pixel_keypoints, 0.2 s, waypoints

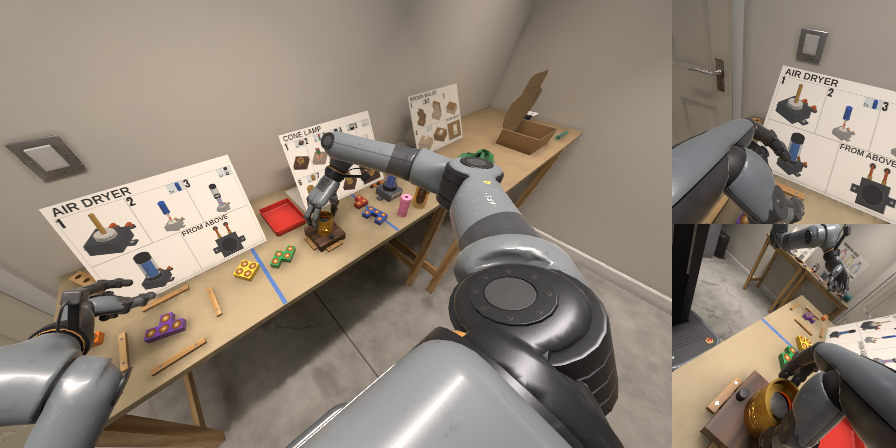R -40 -19 735, -2 70 71, -73 47 -49, 63, tips 17 7 124, 27 87 125, 6 87 125, -13 40 67. L -415 141 462, 21 0 98, 95 22 -21, 29, tips 16 -15 123, 26 -77 125, 6 -44 74, -13 -40 66. Base. Head -33 45. Camera 596, 0 -71 -71

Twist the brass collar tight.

R485446500491480505482501494t500500500i500500500m500499500r500500500 L214636497307605499291596496t500500500i500500500m500500500r500500500 B500500500 E501500
